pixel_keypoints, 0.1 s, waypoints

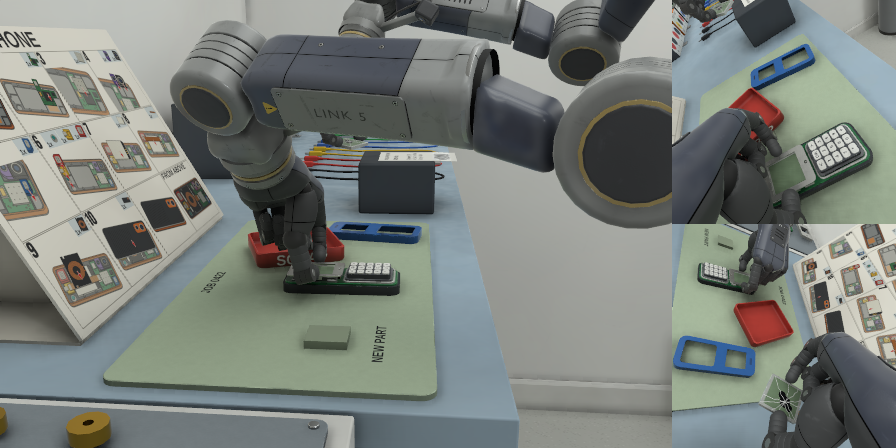R 16 -104 905, 9 97 21, -63 21 -75, 19, tips 17 23 107, 17 69 108, 6 45 63, -10 43 56, -22 42 51. L -20 51 673, 19 95 24, -11 26 -96, 23, tips 17 -21 107, 17 -72 108, 6 -45 64, -11 -43 56, -22 -41 51. Base. Camera 243, -2 -96 -26

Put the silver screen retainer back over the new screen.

R503251501515383495505387507t500505498i501493497m500500500r500499500l500500500 L453401500476585496482562503t500502500i500498500m500500501r500500500l501500501 B500500500
